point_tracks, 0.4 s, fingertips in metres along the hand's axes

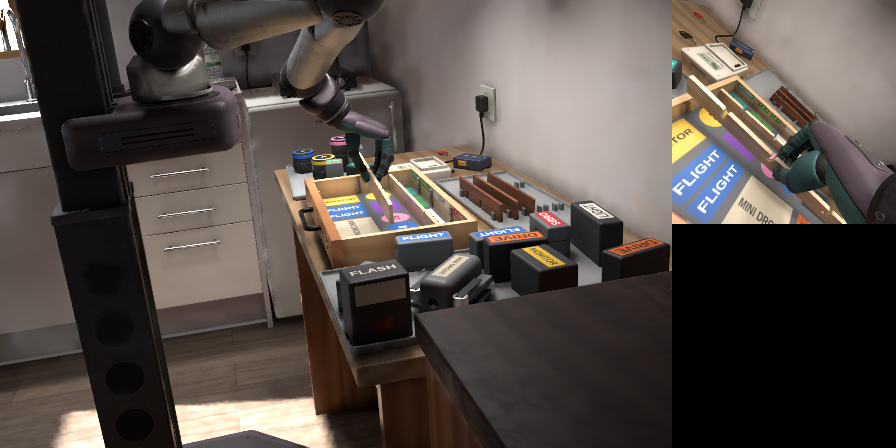R 70 -97 1352, 13 94 31, 95 -21 22, 2, tips 16 36 125, 21 54 126, 4 52 125, -12 50 122, -28 49 109. Base. Camera 1195, -10 -95 -31
0: (363.6, 111.8, 1.315)
1: (365.5, 174.1, 1.350)
2: (376.4, 171.9, 1.355)
3 thumb: (0.016, 0.036, 0.125)
4 index: (0.021, 0.054, 0.126)
5 middle: (0.004, 0.052, 0.125)
6 ring: (-0.012, 0.050, 0.122)
7 little: (-0.028, 0.049, 0.109)
base: (0.000, 0.000, 0.000)

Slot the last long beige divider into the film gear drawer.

0: (365.9, 115.0, 1.322)
1: (368.1, 177.6, 1.350)
2: (377.7, 175.8, 1.355)
3 thumb: (0.016, 0.042, 0.123)
4 index: (0.021, 0.049, 0.124)
5 middle: (0.004, 0.050, 0.124)
6 ring: (-0.012, 0.049, 0.122)
